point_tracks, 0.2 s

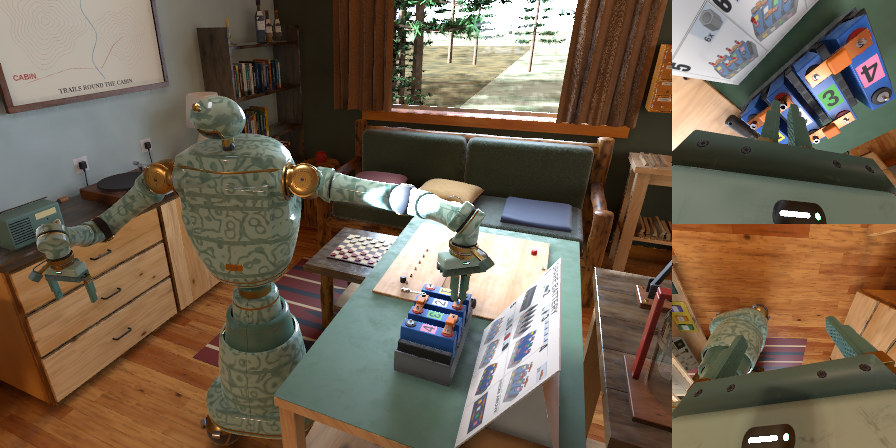R -799 222 1378, 3 87 49, -98 -6 16, 110. L 312 182 1145, 2 91 40, -98 10 -16, 12. Base. Camera 802, -2 -91 -41
0: (62.1, 263.1, 1.318)
1: (94.1, 297.1, 1.367)
2: (56.4, 293.5, 1.388)
10: (461.6, 252.6, 1.097)
11: (451.5, 295.1, 1.142)
12: (463.3, 293.5, 1.148)
base: (0.000, 0.000, 0.000)

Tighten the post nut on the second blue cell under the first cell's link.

0: (62.0, 263.1, 1.318)
1: (94.0, 297.0, 1.367)
2: (56.4, 293.5, 1.388)
10: (461.5, 251.8, 1.097)
11: (452.4, 296.0, 1.136)
12: (462.3, 291.5, 1.154)
